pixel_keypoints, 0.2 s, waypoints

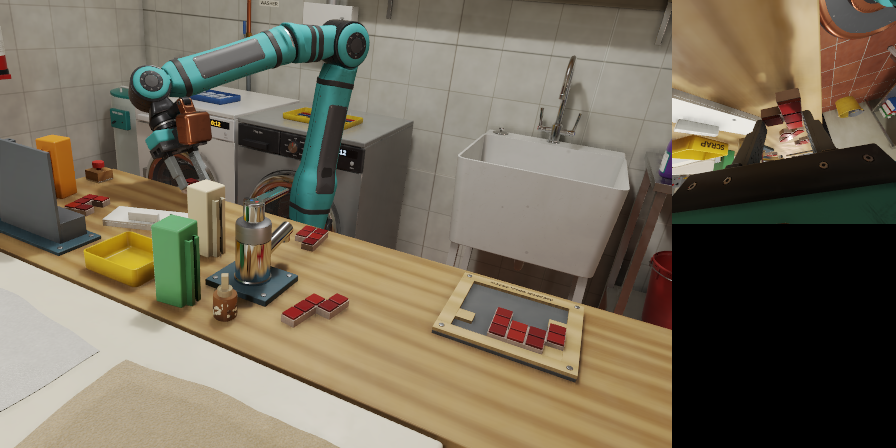R -317 -96 1117, 43 90 2, 56 -29 78, 51. Camera 441, 8 -91 -40

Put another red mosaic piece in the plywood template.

R354353474363433474387425465
